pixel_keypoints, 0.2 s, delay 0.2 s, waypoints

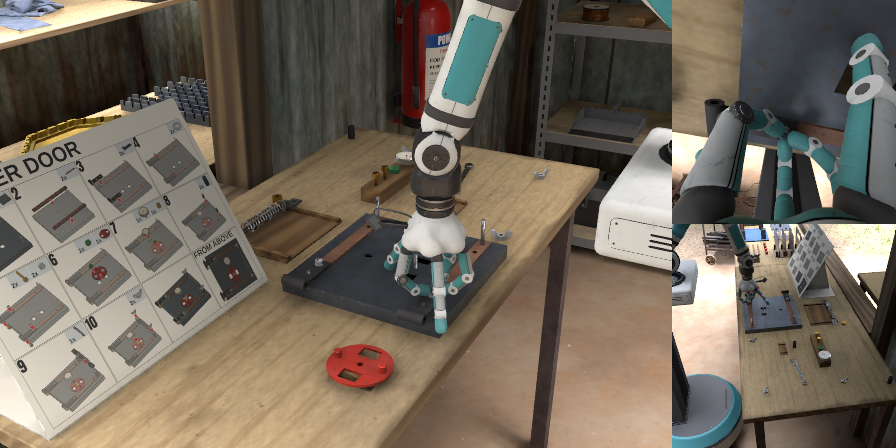R 157 112 1264, 3 89 45, 95 -17 27, 9, tips 0 -12 132, 102 -33 138, 8 10 132, -7 11 133, -104 -34 137. Base. Camera 704, -3 -90 -44

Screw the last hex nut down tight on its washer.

R597503501589602501602598500t500502499i500500500m498499499r500498499l499500500 B500500500
